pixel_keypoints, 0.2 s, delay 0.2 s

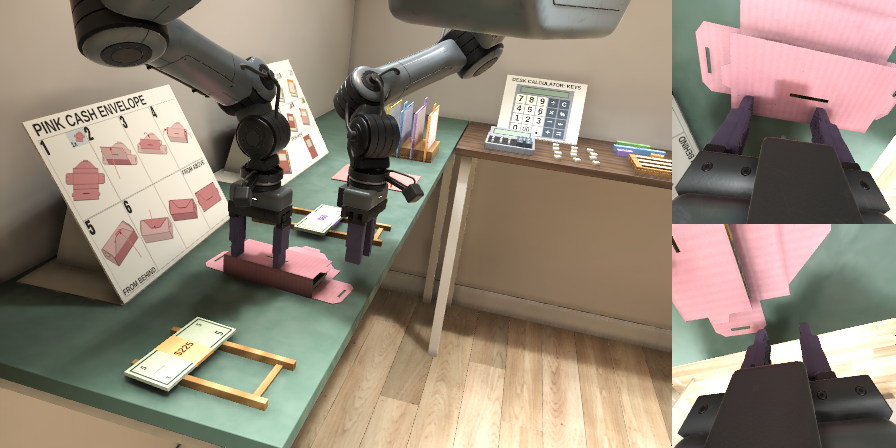R 40 49 1071, -11 94 33, 39 -26 88, 36. L -133 51 1035, -9 93 37, 92 22 -34, 70. Base. Camera 489, 9 -93 -37

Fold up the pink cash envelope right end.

R531479445518589451529569452 L424448500446556499397537501 B500500500
